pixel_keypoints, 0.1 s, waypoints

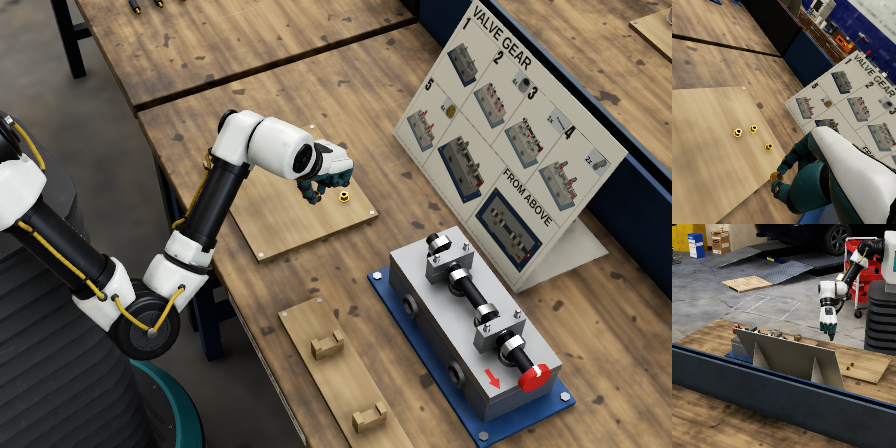R -30 -51 1469, -1 64 76, 55 -63 54, 2, tips 15 35 124, 16 58 125, 7 45 63, -10 43 56, -22 42 51. Base. Camera 1197, 0 -64 -76

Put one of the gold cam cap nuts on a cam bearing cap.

R550374438542462443550454440t501511497i502490496m500500500r500500500l500500500 B501500500
